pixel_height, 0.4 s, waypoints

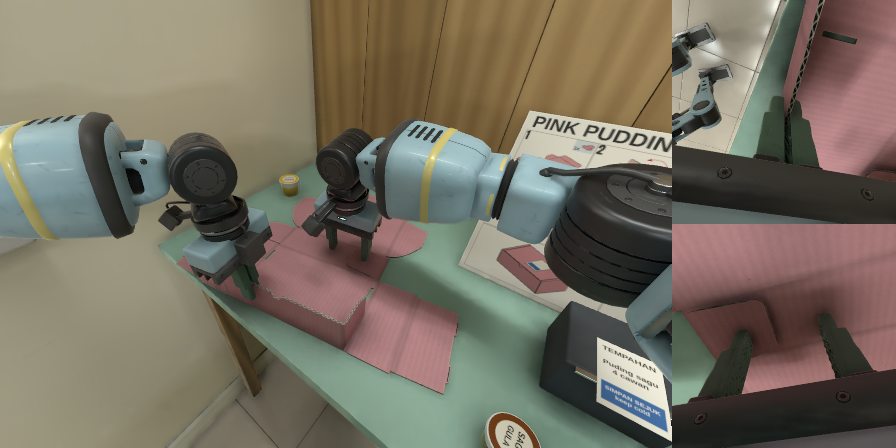R 26 384 413, 5 99 14, -88 -2 47, 60. L -136 356 288, 10 99 -5, 46 0 89, 3. Base. Head 0 38. Camera 407, 0 61 79, 100 0 0

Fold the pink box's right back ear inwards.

R367245049485500505490 L250288050500501500498 B500500500
